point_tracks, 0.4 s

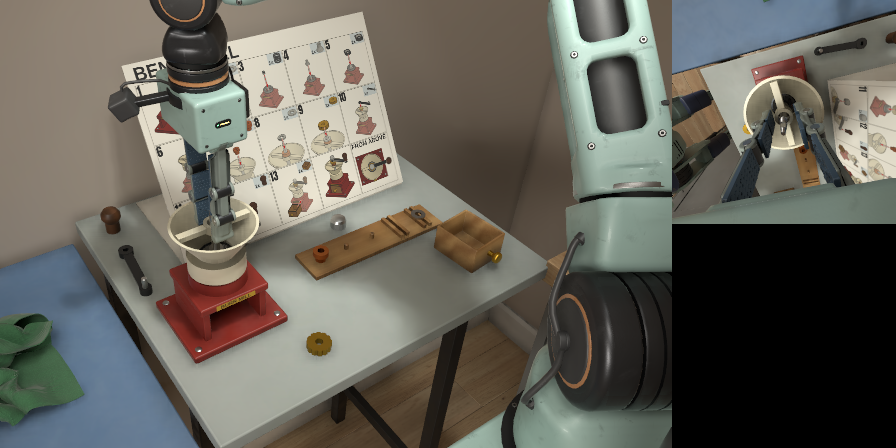R -151 -10 820, -4 78 62, -60 -51 62, 32. Base. Camera 679, 5 -78 -62
0: (203.2, 129.8, 0.746)
1: (222.1, 225.8, 0.804)
2: (201.7, 204.4, 0.836)
base: (0.000, 0.000, 0.000)

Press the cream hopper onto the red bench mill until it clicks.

0: (203.0, 115.6, 0.735)
1: (222.2, 214.0, 0.793)
2: (201.7, 193.0, 0.825)
